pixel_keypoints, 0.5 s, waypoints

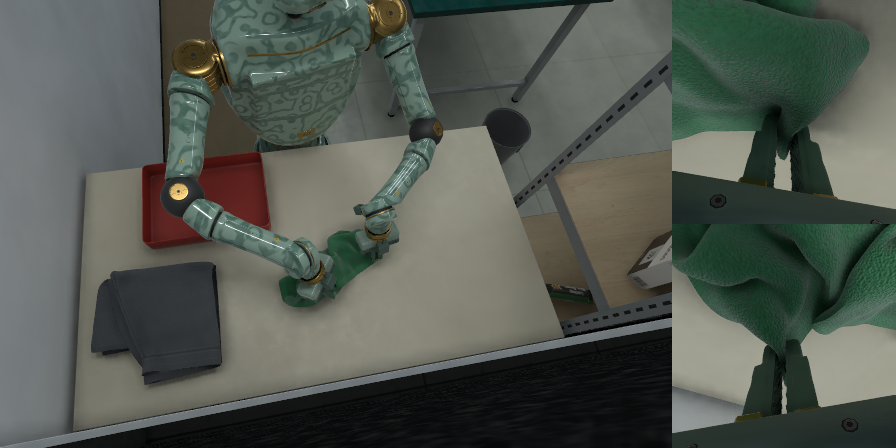R -18 179 1077, 31 49 81, 39 -85 37, 6. L 116 92 1174, 4 59 81, 94 -30 17, 12. Base. Camera 1136, 6 -37 -93

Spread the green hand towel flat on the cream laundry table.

R476572500491603501493594499 L539512500542544499535549500 B500500500
